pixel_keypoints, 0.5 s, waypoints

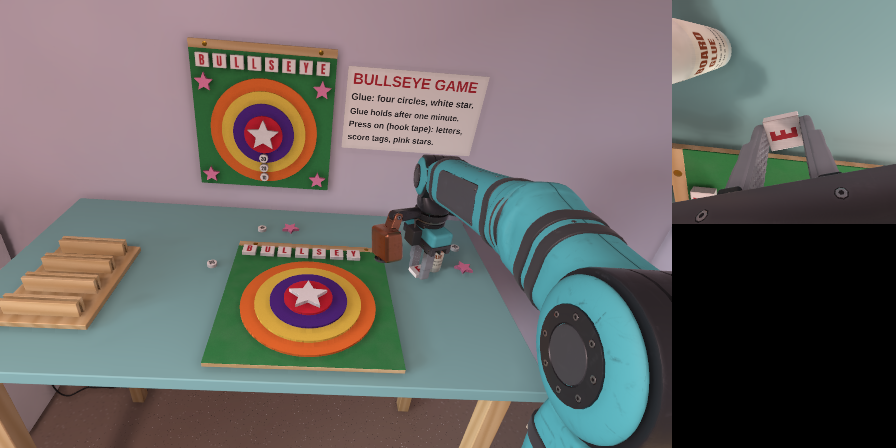R 186 99 913, -7 86 51, 37 50 -78, 31. Camera 600, 8 -85 -52

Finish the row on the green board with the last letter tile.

R541474593535534575536542601
